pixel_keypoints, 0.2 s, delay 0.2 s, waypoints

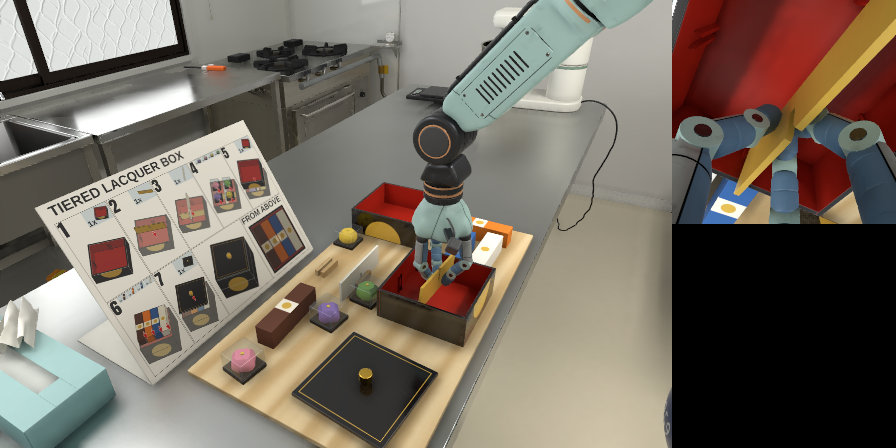R 176 89 812, 7 87 48, -86 -19 47, 0, tips 0 -10 147, 5 5 145, -6 4 146. Base. Camera 553, -4 -87 -50

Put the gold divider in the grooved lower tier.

R604489505605583506597580503t501512493i489491492m513492492 B500500500
